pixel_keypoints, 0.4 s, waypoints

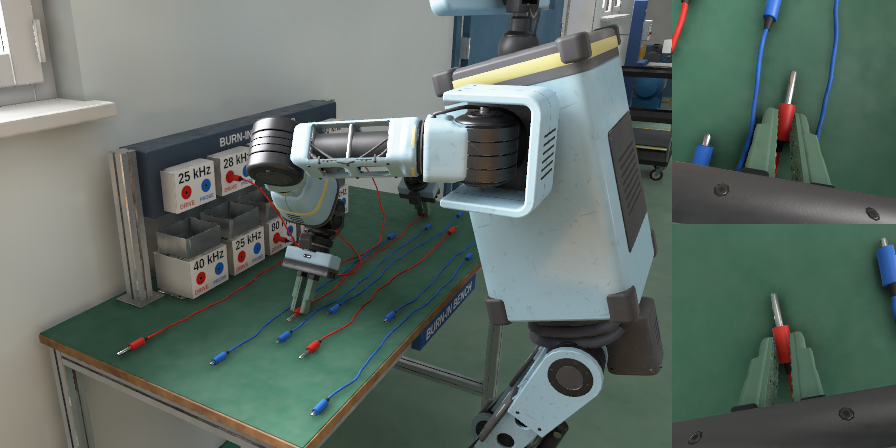R 267 -37 1839, 25 66 71, 87 17 -47, 12. L -75 175 1273, -24 96 -11, -87 -17 46, 12. Base. Camera 624, 0 -94 -35

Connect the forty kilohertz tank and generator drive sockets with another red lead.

R586425489589467488595469491 L484526486466608484474611488 B501500500
